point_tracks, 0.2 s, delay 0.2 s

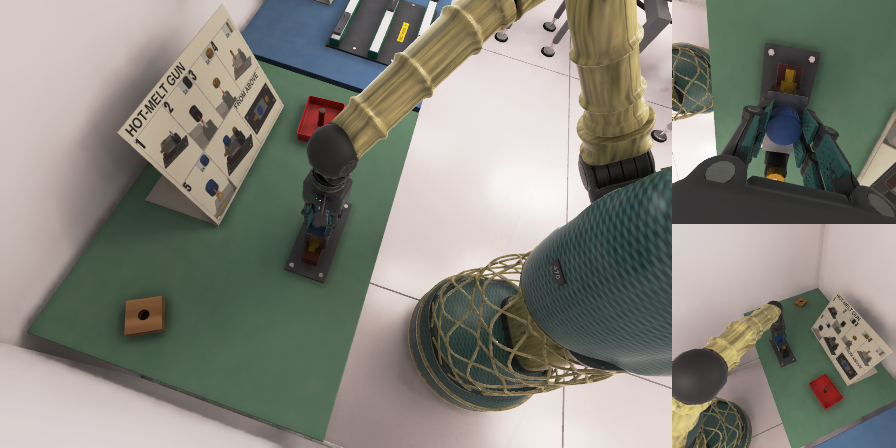R -30 -12 806, -11 46 88, -90 -43 11, 37. Camera 825, 12 -45 -88
0: (326.2, 187.4, 0.700)
1: (332.9, 223.0, 0.803)
2: (309.3, 211.7, 0.809)

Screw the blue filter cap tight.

0: (325.6, 187.4, 0.700)
1: (336.4, 225.2, 0.801)
2: (304.9, 209.7, 0.810)
